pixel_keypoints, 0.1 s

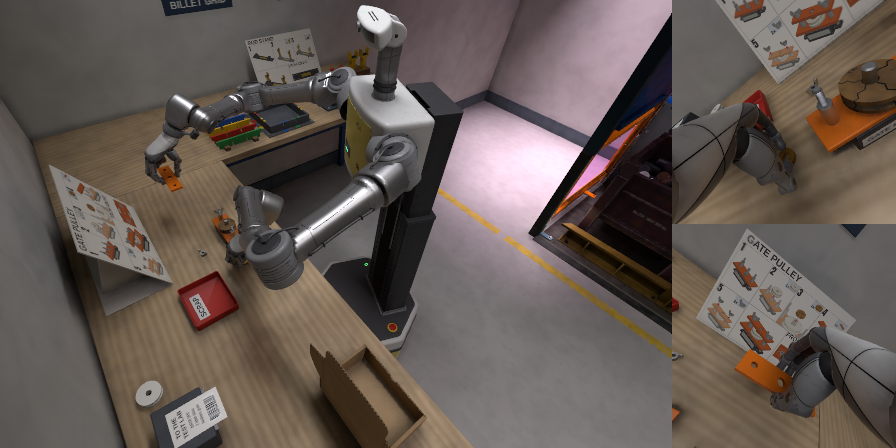R -556 -157 1156, -4 70 71, -80 40 -44, 32, tips 14 25 134, 26 73 135, 7 73 136, -12 46 60. L -307 122 1157, -4 70 72, 79 -41 45, 10, tips 17 -32 122, 18 -68 124, 7 -48 70, -11 -45 62. Base. Camera 938, 4 -70 -72

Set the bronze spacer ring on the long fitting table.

R321381499339425496327431502t499529491i498486496m499486495r500500500 L402517500410551498404555502t500496499i501504498m500501502r500500502 B500500500
